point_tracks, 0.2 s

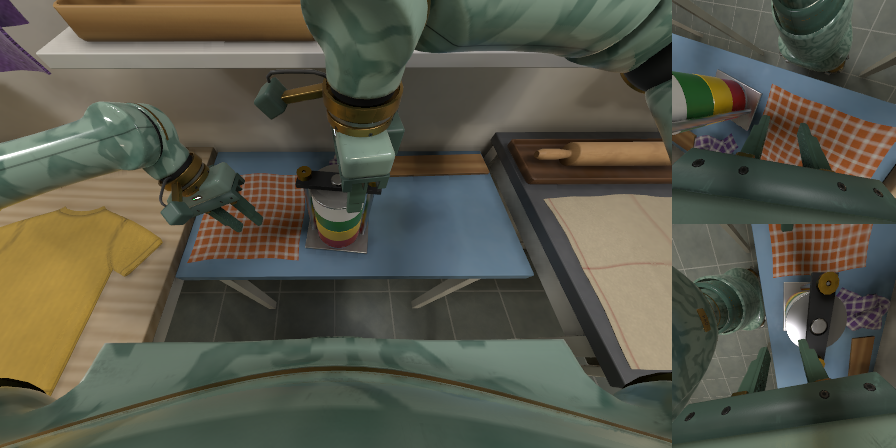R 22 -48 325, -1 48 88, -13 -87 47, 40. L -179 -4 448, 39 53 75, -92 27 29, 40. Base. Camera 505, 0 -48 -88
0: (358.3, 115.6, 0.220)
1: (353.8, 207.1, 0.311)
2: (346.9, 174.0, 0.339)
10: (193.6, 180.8, 0.358)
11: (234.0, 225.0, 0.457)
12: (257.9, 216.8, 0.439)
base: (0.000, 0.000, 0.000)

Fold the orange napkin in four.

0: (356.3, 118.7, 0.217)
1: (350.9, 210.4, 0.308)
2: (347.0, 176.4, 0.336)
10: (194.3, 183.0, 0.355)
11: (231.5, 224.4, 0.459)
12: (255.8, 220.5, 0.441)
